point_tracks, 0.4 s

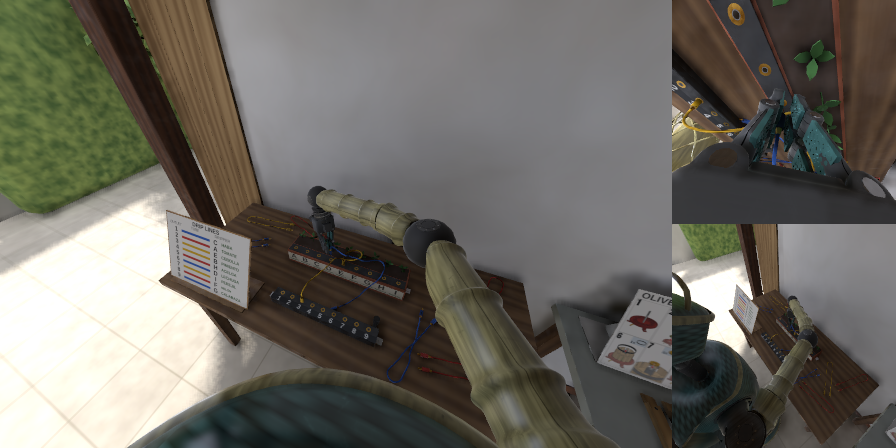R -35 100 977, 15 90 41, 88 -31 36, 12. Base. Head 23 42. Camera 859, 0 -75 -66
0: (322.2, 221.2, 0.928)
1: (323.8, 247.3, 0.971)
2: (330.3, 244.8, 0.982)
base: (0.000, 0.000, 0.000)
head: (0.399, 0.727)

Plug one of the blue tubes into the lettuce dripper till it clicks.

0: (322.9, 225.5, 0.935)
1: (325.6, 250.7, 0.981)
2: (329.7, 249.1, 0.988)
